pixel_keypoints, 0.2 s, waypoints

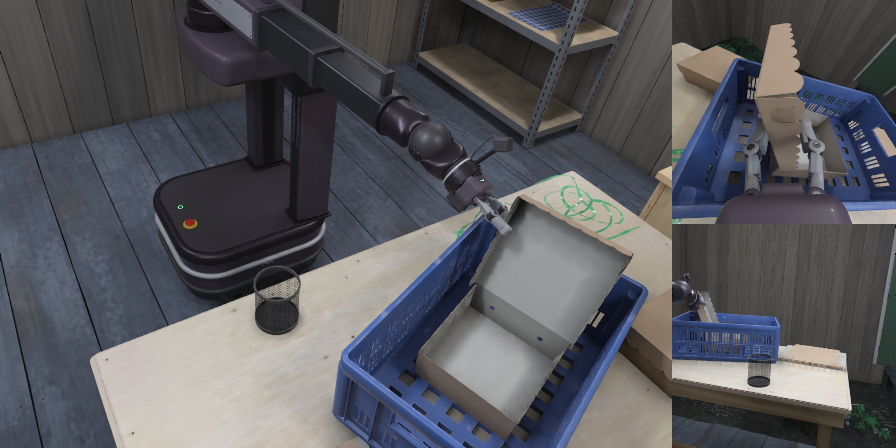R 285 2 902, 62 74 -26, -57 20 -79, 32. Camera 821, 8 -74 -67

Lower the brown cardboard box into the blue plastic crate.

R618439517670511512662520521
